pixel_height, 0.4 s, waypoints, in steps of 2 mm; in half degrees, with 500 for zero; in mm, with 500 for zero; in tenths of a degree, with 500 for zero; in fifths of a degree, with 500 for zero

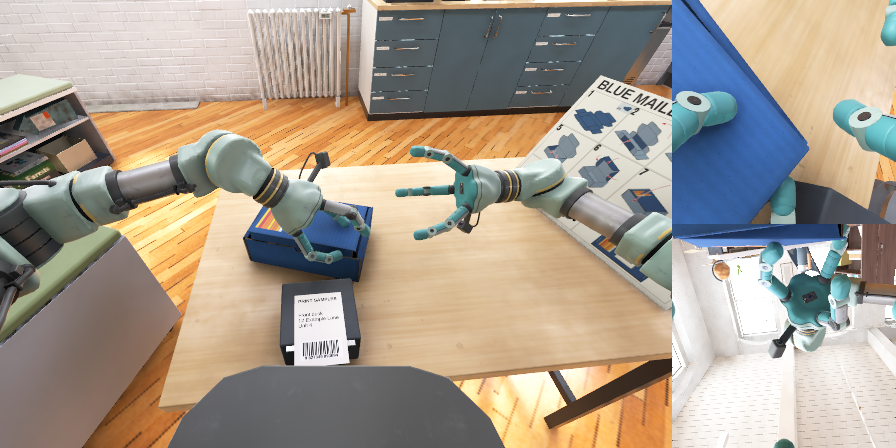R 140 342 428, -100 4 -7, 3 -61 -79, 142, tips 0 -80 147, 69 40 147, -70 40 146. L 18 401 375, 73 68 0, 65 -70 -28, 66, tips 0 43 147, 41 -18 147, -30 -18 145. Base. Head 0 44. Camera 1283, 0 70 71, 100 0 0

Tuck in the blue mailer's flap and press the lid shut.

R414192471499500500500t500500500i500500500m500500500 L344237442500500500505t500500500i492492500m490494503 B500500500 E499500
